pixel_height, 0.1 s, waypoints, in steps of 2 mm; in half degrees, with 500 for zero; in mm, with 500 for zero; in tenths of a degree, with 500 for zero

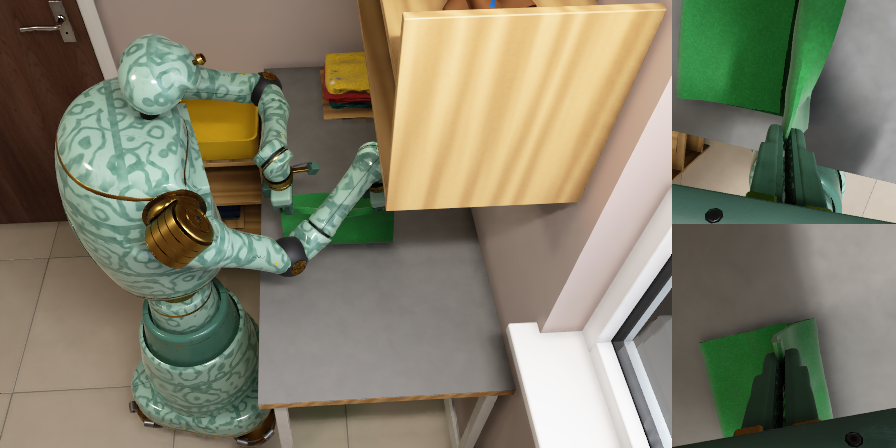R 128 1252 1054, 23 96 17, 5 16 -99, 4. L -123 1250 1046, 10 99 10, 5 10 -99, 4. Base. Camera 2193, 0 78 62, 100 0 0

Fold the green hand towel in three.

R382200458499500499496 L287201459497500500496 B501501500
